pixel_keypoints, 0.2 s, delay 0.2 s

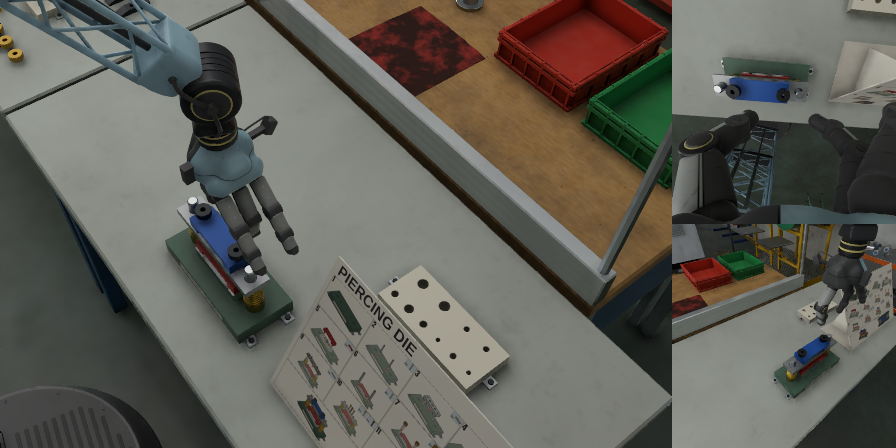R -170 -20 1252, -1 59 80, 63 63 -46, 69, tips 0 -47 176, 30 124 157, 0 45 178, -30 124 157. Base. Camera 2118, 0 -59 -80

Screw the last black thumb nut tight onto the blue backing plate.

done
